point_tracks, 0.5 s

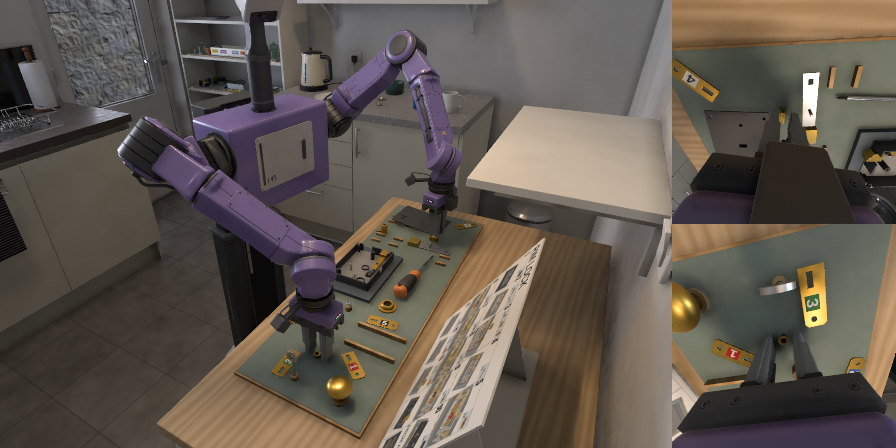R -34 250 872, 3 86 50, -86 -23 45, 27. L 280 16 1212, 3 87 50, -69 38 -62, 15. Base. Camera 679, -3 -87 -50
0: (314.6, 301.6, 0.811)
1: (327.8, 352.1, 0.861)
2: (308.0, 343.5, 0.883)
10: (439.6, 189.7, 1.152)
11: (432.1, 231.1, 1.201)
12: (439.0, 226.2, 1.223)
base: (0.000, 0.000, 0.000)

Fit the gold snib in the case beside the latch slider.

0: (314.4, 301.5, 0.812)
1: (323.2, 350.1, 0.866)
2: (312.2, 345.3, 0.878)
10: (439.5, 189.7, 1.152)
11: (432.1, 231.0, 1.202)
12: (438.9, 226.2, 1.223)
